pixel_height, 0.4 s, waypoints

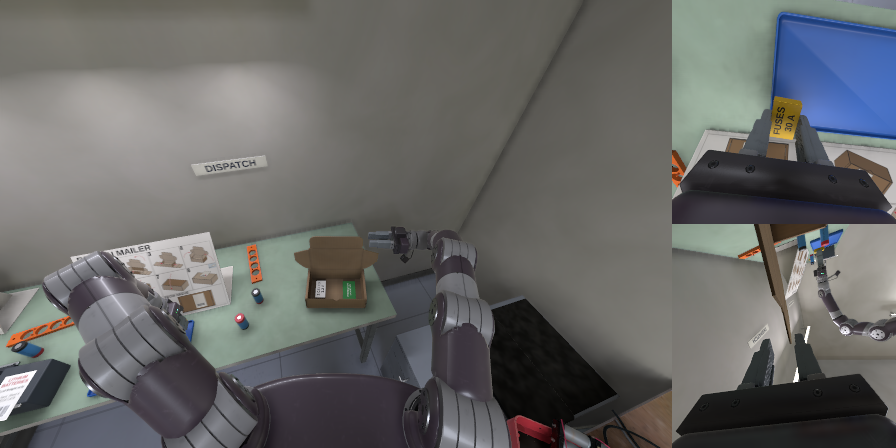R 132 606 550, -100 0 2, -2 -6 -100, 31. L -539 781 309, -1 100 4, -98 0 -21, 35. Base. Camera 847, 0 69 72, 100 0 0

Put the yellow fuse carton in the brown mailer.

R371239241 L175314142500502499498 B500500500
